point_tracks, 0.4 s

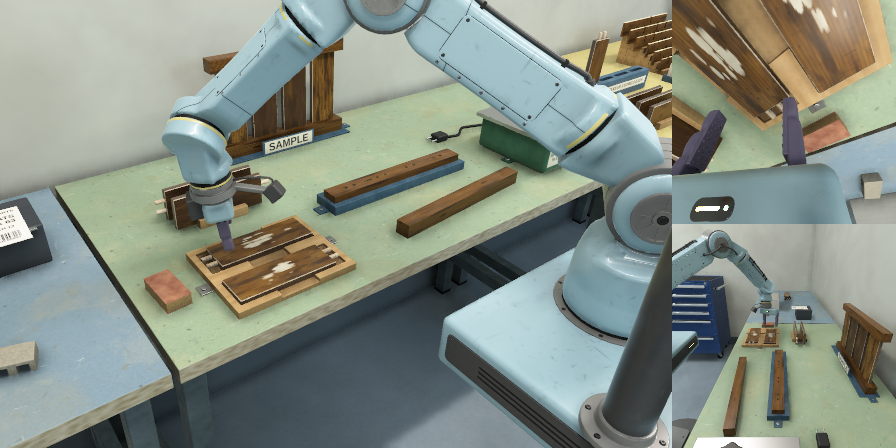R -172 27 933, 11 81 57, 20 55 -81, 65. Base. Camera 592, 2 -84 -53
0: (209.1, 175.2, 0.864)
1: (225.2, 225.2, 0.968)
2: (228.0, 255.8, 0.899)
base: (0.000, 0.000, 0.000)

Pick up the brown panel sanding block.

0: (182.7, 180.8, 0.845)
1: (206.7, 232.9, 0.945)
2: (192.1, 264.0, 0.878)
